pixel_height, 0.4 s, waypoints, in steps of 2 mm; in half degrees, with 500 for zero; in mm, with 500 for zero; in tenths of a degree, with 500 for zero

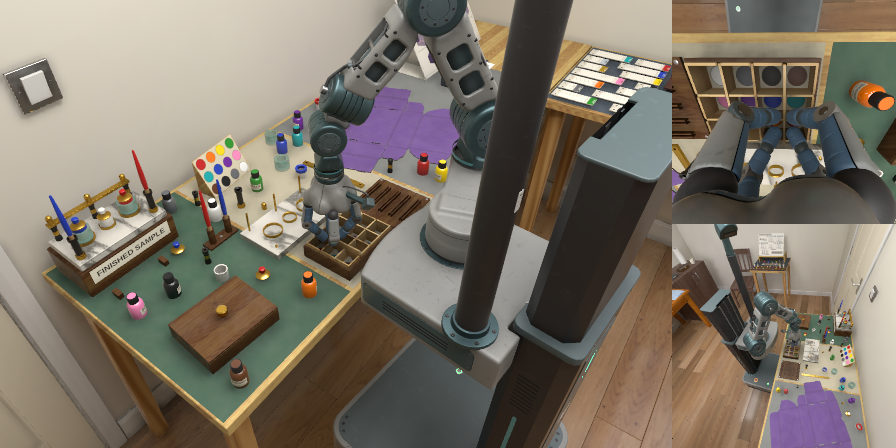R -35 773 832, 0 100 2, -99 0 -12, 18, tips 0 -19 157, 18 0 156, 0 18 157, -18 0 157. Base. Camera 1595, -2 67 74, 100 3 0

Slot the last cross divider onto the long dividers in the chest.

R339230415498500500501t500500500i501500501m500501501r499500501
